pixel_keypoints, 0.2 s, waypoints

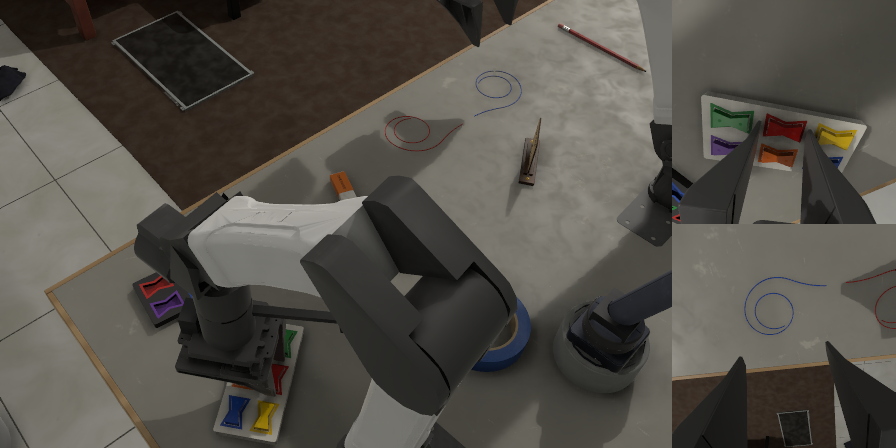R 237 -297 1076, 5 67 74, -72 54 -43, 75. L -71 171 818, -1 62 78, -18 77 -61, 42. Camera 771, 0 -62 -78

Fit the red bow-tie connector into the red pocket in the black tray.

L431642503
